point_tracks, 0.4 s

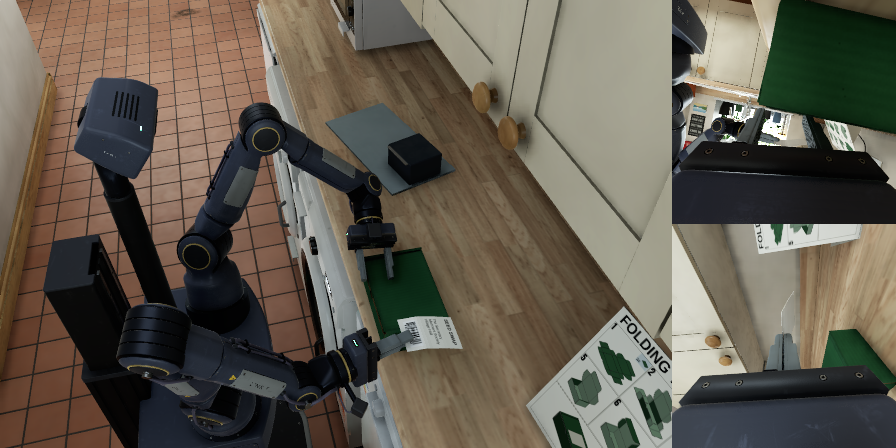R 133 219 1166, 90 -33 28, 5 72 70, 0. L 95 118 1421, 12 92 -37, 98 -6 17, 52. Base. Camera 1164, -5 -72 -69
0: (348.5, 362.4, 1.132)
1: (404.9, 334.5, 1.159)
2: (404.6, 340.7, 1.173)
10: (368.8, 226.3, 1.466)
11: (391.1, 272.8, 1.427)
12: (360.8, 275.0, 1.414)
base: (0.000, 0.000, 0.000)

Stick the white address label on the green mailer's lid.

0: (344.2, 325.2, 1.199)
1: (397.7, 299.6, 1.226)
2: (397.4, 305.8, 1.240)
10: (368.9, 227.3, 1.467)
11: (390.6, 274.2, 1.430)
12: (360.5, 276.1, 1.416)
